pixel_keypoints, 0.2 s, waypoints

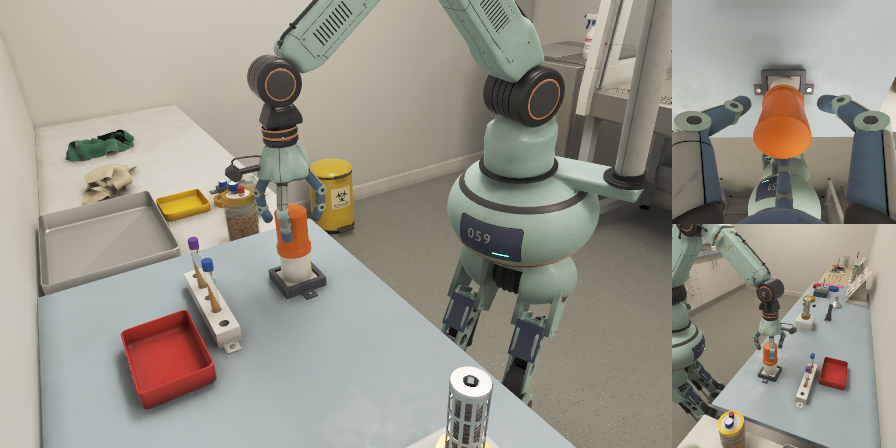R -83 -5 919, 6 88 46, 3 -47 88, 84, tips 0 -50 147, 44 25 147, -43 25 146. Base. Camera 554, -5 -88 -47

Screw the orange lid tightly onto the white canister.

R446399499450512502457475497t500500500i500500500m500500500 B500500500
